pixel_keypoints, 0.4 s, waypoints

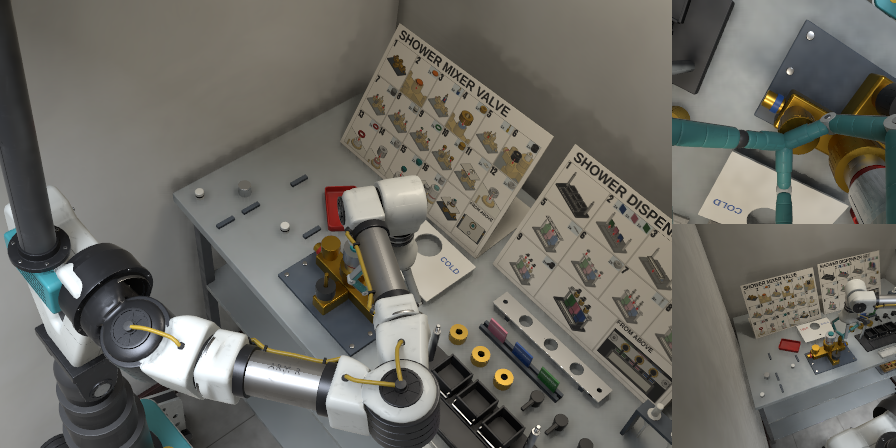R 94 141 1617, -4 61 79, -62 -64 45, 0, tips 0 -4 165, 4 2 166, -4 2 165. Camera 1417, 4 -61 -79

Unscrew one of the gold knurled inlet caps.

R540550507541614504529595508t500514491i482490488m518490488
